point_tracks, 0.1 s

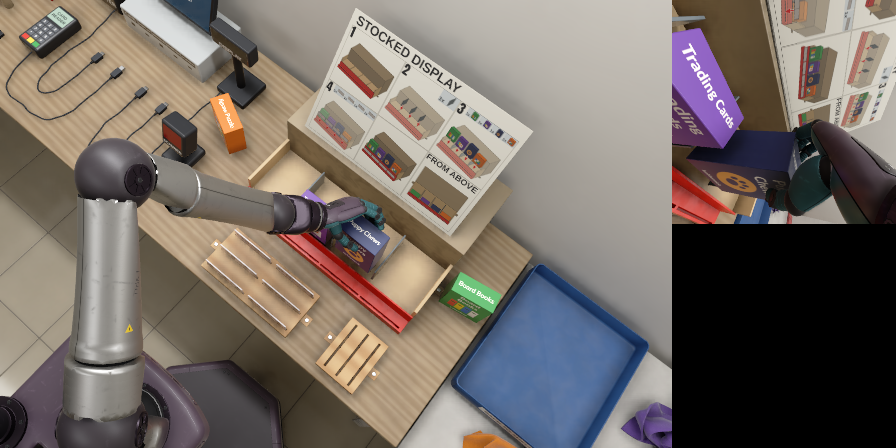R 59 23 1173, 53 63 56, 63 -74 23, 49, tips 15 13 125, 21 76 126, 4 78 125, -13 79 121, -28 73 109. Base. Camera 1322, 7 -35 -94
0: (332.2, 197.1, 1.106)
1: (352.3, 245.7, 1.165)
2: (372.0, 221.9, 1.181)
3: (0.015, 0.013, 0.125)
4: (0.021, 0.076, 0.126)
5: (0.004, 0.078, 0.125)
6: (-0.013, 0.079, 0.121)
7: (-0.028, 0.073, 0.109)
base: (0.000, 0.000, 0.000)

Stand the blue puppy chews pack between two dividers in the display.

0: (331.0, 203.6, 1.137)
1: (352.7, 248.0, 1.198)
2: (367.8, 229.7, 1.211)
3: (0.014, 0.032, 0.122)
4: (0.020, 0.066, 0.124)
5: (0.004, 0.071, 0.124)
6: (-0.012, 0.078, 0.121)
7: (-0.027, 0.073, 0.109)
